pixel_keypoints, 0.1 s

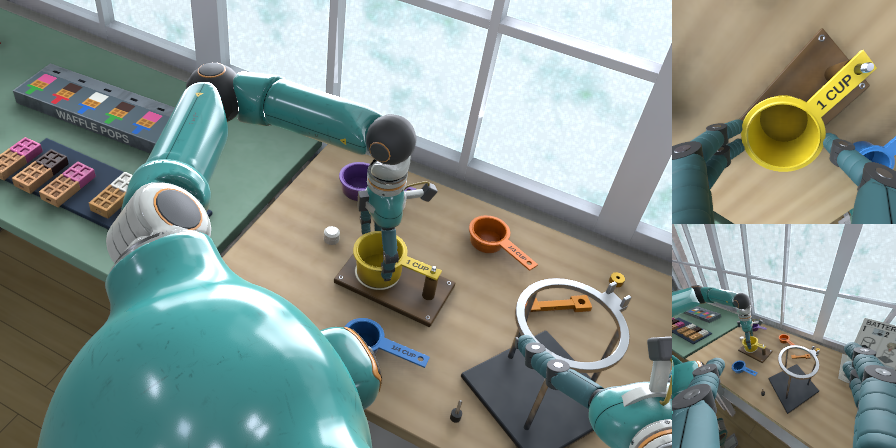R 258 115 718, 2 -40 92, 100 -4 -5, 126, tips 0 -75 146, 12 74 147, -12 74 147. L 72 42 1252, -3 69 72, 20 71 -68, 83, tips 0 50 146, 12 -50 146, -12 -49 146. Base. Camera 988, 5 -70 -71

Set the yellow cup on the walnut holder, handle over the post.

R813799500 L548458500550573498535501501t500502500i500498500m500498500 B500500500
